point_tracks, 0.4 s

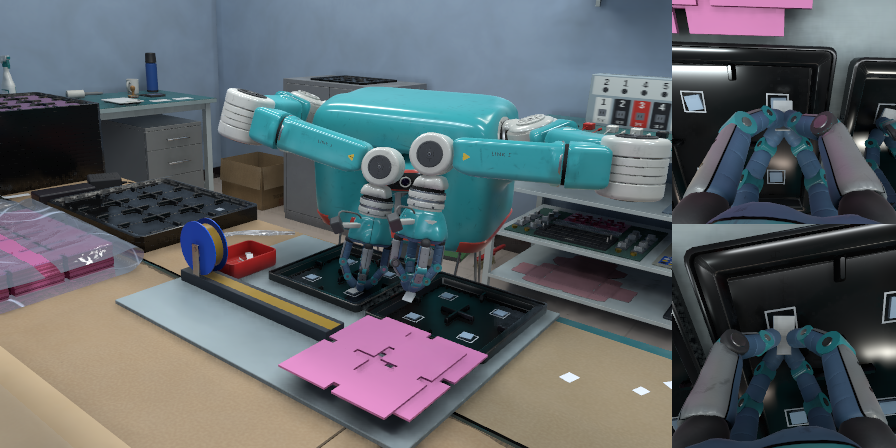R 46 106 1107, -18 97 17, 5 -17 98, 8, tips 0 -13 123, 13 0 123, 0 8 124, -9 0 123. L 125 98 999, -15 98 15, -98 -12 -15, 0, tips 0 6 123, 7 0 122, 0 -7 122, -7 0 122. Base. Camera 1219, 2 -95 -31
0: (372.6, 217.1, 1.087)
1: (360.0, 283.2, 1.094)
2: (360.2, 279.2, 1.121)
3: (0.000, -0.013, 0.123)
4: (0.013, 0.000, 0.123)
5: (0.000, 0.008, 0.124)
6: (-0.009, 0.000, 0.123)
10: (423.4, 211.2, 0.981)
11: (405.2, 282.3, 0.998)
12: (417.0, 283.6, 1.001)
13: (0.000, 0.006, 0.123)
14: (0.007, 0.000, 0.122)
15: (0.000, -0.007, 0.122)
16: (-0.007, 0.000, 0.122)
base: (0.000, 0.000, 0.000)

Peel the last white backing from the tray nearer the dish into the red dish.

0: (366.3, 201.4, 1.070)
1: (353.6, 268.2, 1.081)
2: (353.8, 265.5, 1.100)
3: (0.000, -0.001, 0.117)
4: (-0.004, 0.000, 0.114)
5: (0.000, -0.008, 0.113)
6: (0.008, 0.000, 0.113)
10: (423.3, 211.1, 0.981)
11: (405.2, 282.2, 0.998)
12: (417.0, 283.5, 1.001)
13: (0.000, -0.004, 0.117)
14: (-0.007, 0.001, 0.114)
15: (0.000, 0.005, 0.115)
16: (0.006, 0.001, 0.114)
